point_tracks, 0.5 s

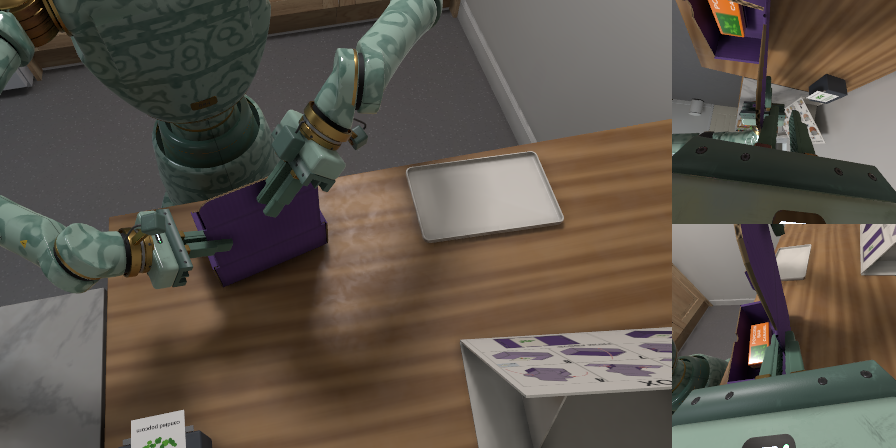R -178 27 836, 78 -9 62, 46 75 -47, 6. L -93 -31 755, -58 71 40, 43 68 -59, 16. Base. Camera 876, -2 -51 -86
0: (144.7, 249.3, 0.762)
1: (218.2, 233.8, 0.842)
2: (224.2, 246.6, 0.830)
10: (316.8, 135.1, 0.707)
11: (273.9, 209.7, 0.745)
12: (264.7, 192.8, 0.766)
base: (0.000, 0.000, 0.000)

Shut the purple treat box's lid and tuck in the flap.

0: (144.7, 249.1, 0.761)
1: (218.8, 234.7, 0.841)
2: (223.7, 245.3, 0.831)
10: (314.2, 130.5, 0.713)
11: (270.1, 203.4, 0.759)
12: (253.3, 168.3, 0.784)
